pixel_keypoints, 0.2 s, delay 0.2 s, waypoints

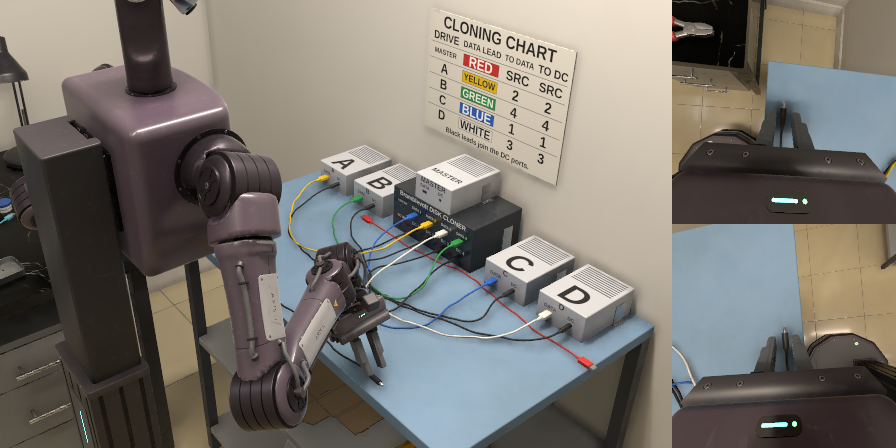R 70 263 1419, 32 92 21, -80 39 -46, 22. L -335 -11 1881, -18 57 80, 80 -39 45, 22. Base. Camera 995, -1 -86 -52

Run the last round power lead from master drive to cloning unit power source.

R520628509546709507528723506 L370454507373495505358504504 B501500500
